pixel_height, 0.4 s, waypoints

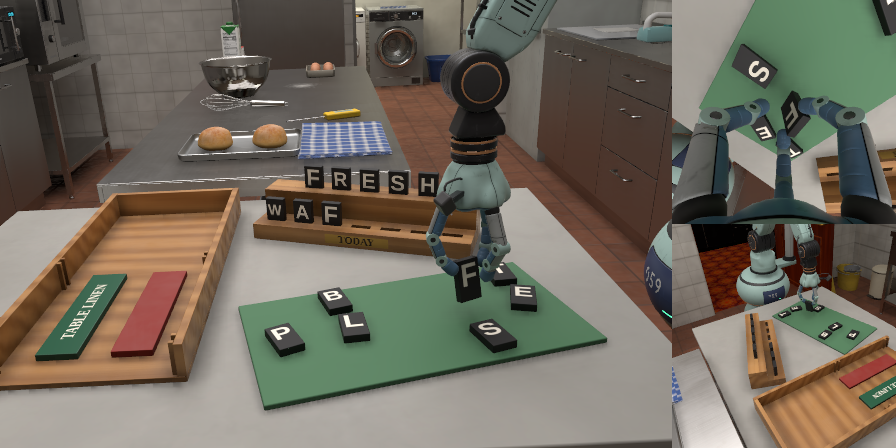R 173 391 801, 3 100 -5, -44 5 90, 40, tips 0 -27 146, 25 13 146, -25 14 146. Base. Camera 481, -2 37 93, 100 4 0

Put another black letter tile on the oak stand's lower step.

R464256094500503500484t500502499i496498499m505498499 B500500500
